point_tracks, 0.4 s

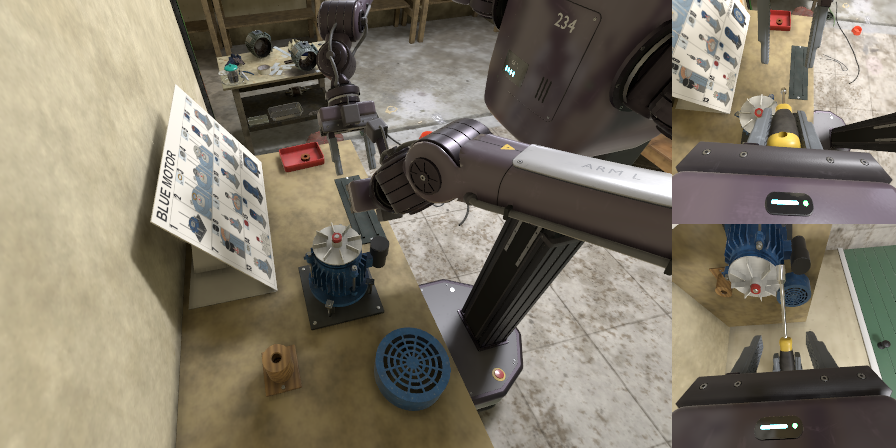R 40 -117 711, 18 98 8, 97 -19 15, 58. L 64 -48 641, -13 2 99, 97 -20 13, 33. Base. Camera 821, -3 -66 -75
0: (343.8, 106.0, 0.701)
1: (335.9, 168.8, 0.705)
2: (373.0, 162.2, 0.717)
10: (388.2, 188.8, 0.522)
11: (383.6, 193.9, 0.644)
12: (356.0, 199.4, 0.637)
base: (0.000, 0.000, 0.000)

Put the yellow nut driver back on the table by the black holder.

0: (346.5, 124.3, 0.705)
1: (339.1, 186.6, 0.709)
2: (376.0, 179.5, 0.719)
10: (380.5, 191.8, 0.569)
11: (368.7, 194.6, 0.689)
12: (358.9, 196.5, 0.687)
